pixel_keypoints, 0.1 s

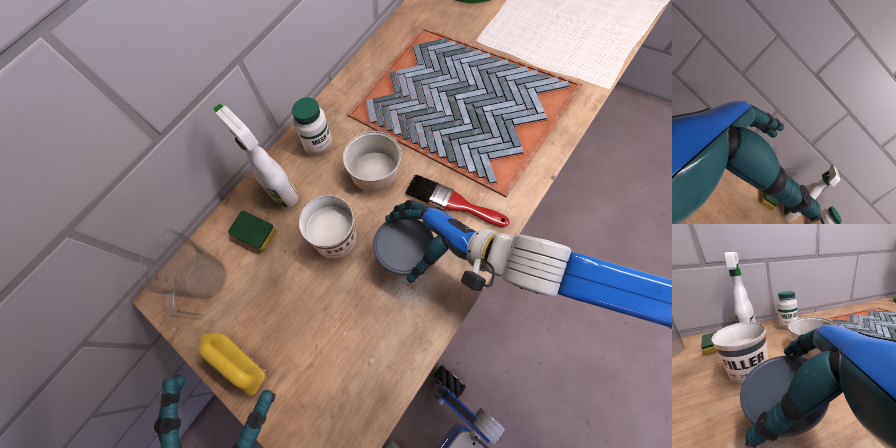R 124 41 613, -59 41 69, -25 -91 33, 96, tips 16 -14 122, 21 105 124, 4 113 123. L -135 195 371, 10 -93 37, 98 3 -20, 96, tips 15 12 123, 21 -106 124, 4 -106 125. Camera 690, -17 -37 -91

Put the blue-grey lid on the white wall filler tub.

R608469442563559449544474449t499504501i500502499m500495501 L354903500429763500337744499
